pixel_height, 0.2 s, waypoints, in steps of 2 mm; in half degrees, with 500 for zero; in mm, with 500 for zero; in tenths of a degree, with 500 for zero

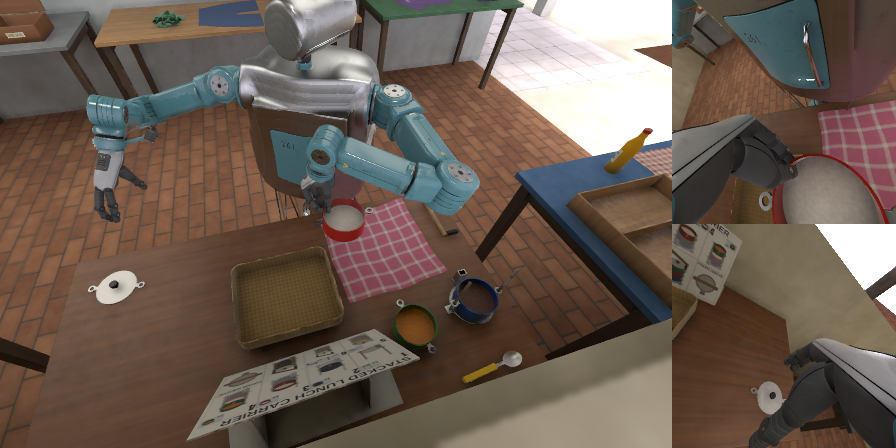R -539 589 535, 0 100 0, -24 0 -97, 96, tips 15 -12 123, 21 106 124, 4 106 125. L -23 612 537, 32 92 -24, 74 -40 -55, 0, tips 15 -40 124, 21 -54 125, 4 -53 125. Base. Camera 1664, 1 79 62, 100 -1 0

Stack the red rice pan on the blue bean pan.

R128200538500500500500t500500500 L344212527500500498500t501486495i499509497m501504498 B500500500
